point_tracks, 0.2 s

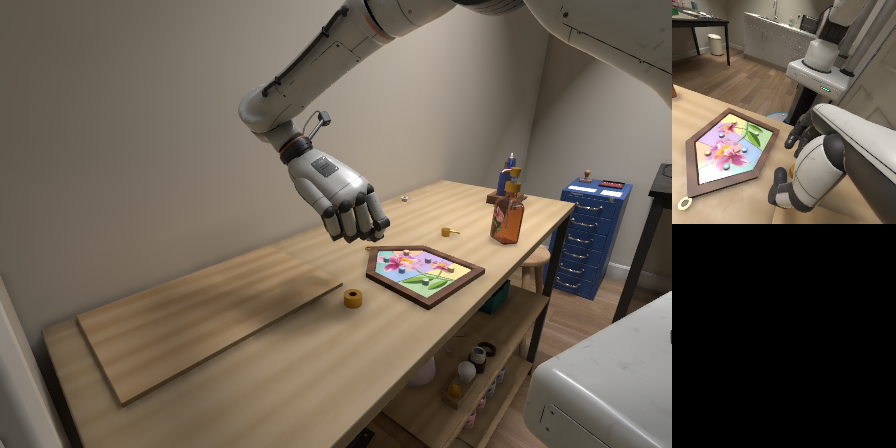R 46 26 690, 26 80 54, 67 25 -70, 22, tips 23 36 155, 24 97 157, 9 61 105, -14 57 93, -30 55 85. Base. Camera 387, -1 -93 -36
0: (342.9, 184.1, 0.625)
1: (350.3, 233.0, 0.704)
2: (365.6, 238.9, 0.675)
3: (0.023, 0.036, 0.155)
4: (0.024, 0.097, 0.157)
5: (0.009, 0.061, 0.105)
6: (-0.014, 0.057, 0.093)
7: (-0.030, 0.055, 0.085)
base: (0.000, 0.000, 0.000)

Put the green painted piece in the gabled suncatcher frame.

0: (337.5, 184.7, 0.626)
1: (344.1, 233.5, 0.706)
2: (359.7, 239.3, 0.677)
5: (0.009, 0.062, 0.105)
7: (-0.030, 0.056, 0.084)
